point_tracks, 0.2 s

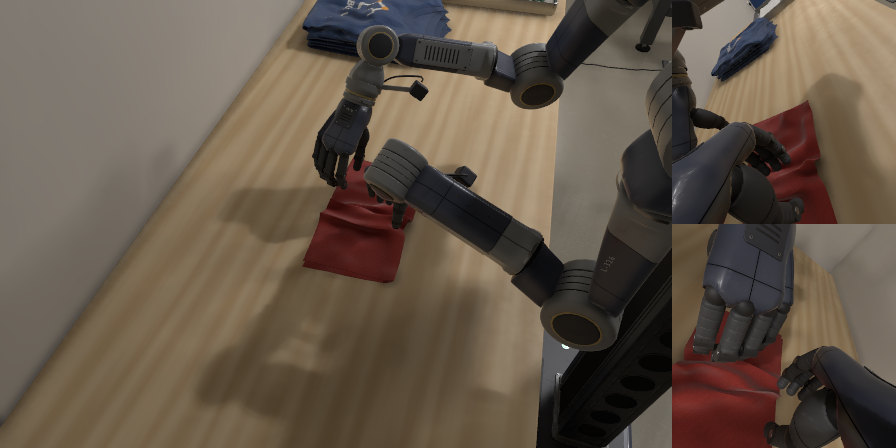R 25 -96 1002, 2 65 76, -56 64 -53, 40, tips 15 20 125, 21 74 125, 4 74 126, -13 75 121, -28 76 109. L 107 -24 938, 3 65 76, -4 76 -64, 40, tips 15 -19 124, 21 -74 125, 4 -74 125, -12 -75 121, -28 -77 109. Base. Camera 778, -3 -65 -76
0: (347.7, 122.3, 0.911)
1: (356.6, 163.4, 1.018)
2: (339.4, 181.7, 0.987)
3: (0.015, 0.020, 0.125)
4: (0.021, 0.074, 0.125)
5: (0.004, 0.074, 0.126)
6: (-0.013, 0.075, 0.121)
7: (-0.028, 0.076, 0.109)
10: (399.1, 159.7, 0.846)
11: (395.4, 222.2, 0.919)
12: (394.4, 197.0, 0.957)
13: (0.015, -0.019, 0.124)
14: (0.021, -0.074, 0.125)
15: (0.004, -0.074, 0.125)
16: (-0.012, -0.075, 0.121)
17: (-0.028, -0.077, 0.109)
base: (0.000, 0.000, 0.000)

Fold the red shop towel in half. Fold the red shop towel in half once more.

0: (354.4, 114.0, 0.914)
1: (364.4, 156.6, 1.019)
2: (343.8, 172.9, 0.991)
3: (0.015, 0.019, 0.125)
10: (396.2, 163.0, 0.831)
11: (395.2, 226.2, 0.903)
12: (389.2, 200.6, 0.942)
